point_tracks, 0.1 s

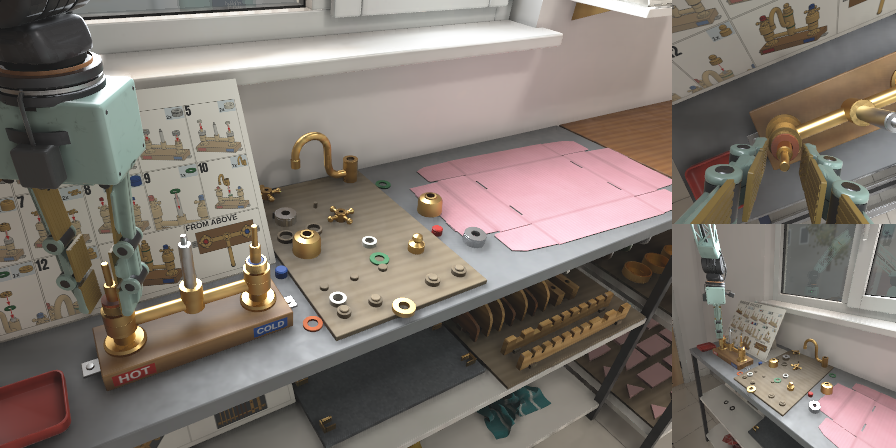R -264 76 575, -5 83 56, 100 5 1, 35. Camera 1303, 5 -83 -56
0: (82.5, 200.5, 0.508)
1: (82.8, 287.9, 0.575)
2: (130.5, 290.4, 0.575)

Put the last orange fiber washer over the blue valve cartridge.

0: (81.0, 195.5, 0.505)
1: (78.2, 283.8, 0.572)
2: (132.9, 286.7, 0.572)
